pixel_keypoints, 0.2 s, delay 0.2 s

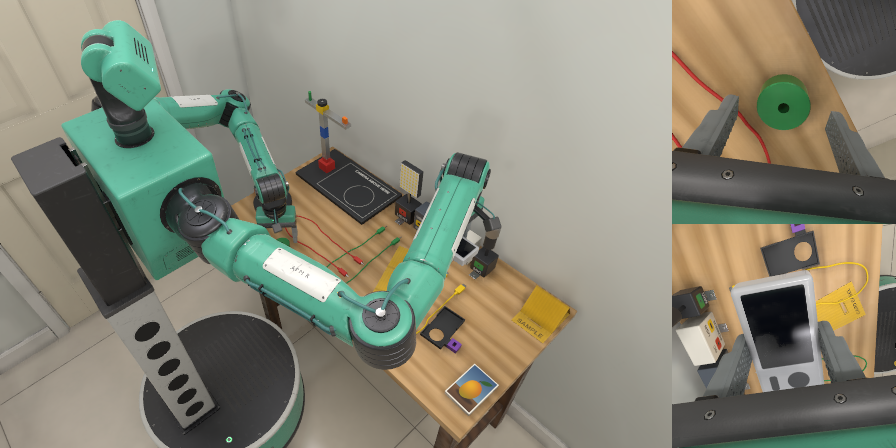R 265 42 1111, 4 68 73, -75 50 -42, 57. L -169 45 1493, 5 68 73, -100 4 3, 78. Base. Camera 1158, -4 -68 -73

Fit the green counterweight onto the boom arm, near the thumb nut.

R622471499625515498606538501 L439480502428522502460521502 B500500500
